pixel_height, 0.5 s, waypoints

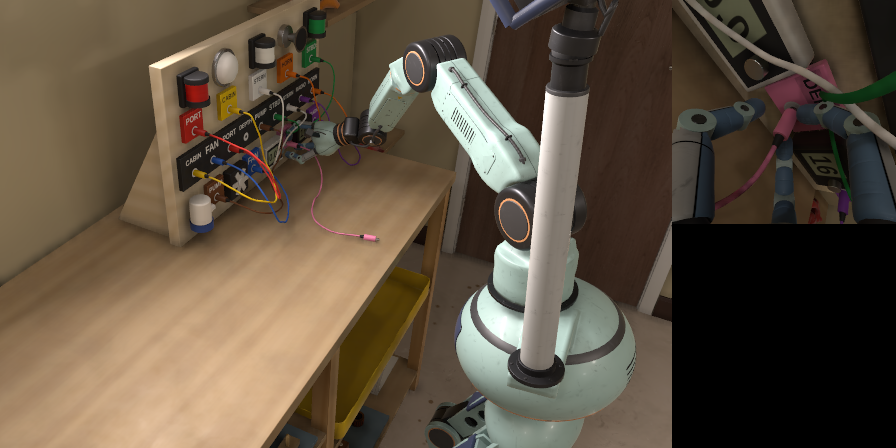R -83 812 1585, -83 42 37, 17 -44 88, 36, tips 0 -29 146, 17 12 144, -24 15 147. Base. Camera 877, 2 56 83, 100 -4 0

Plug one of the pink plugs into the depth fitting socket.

R289144068500499500531t500499500i543511504m500500500 B500500500
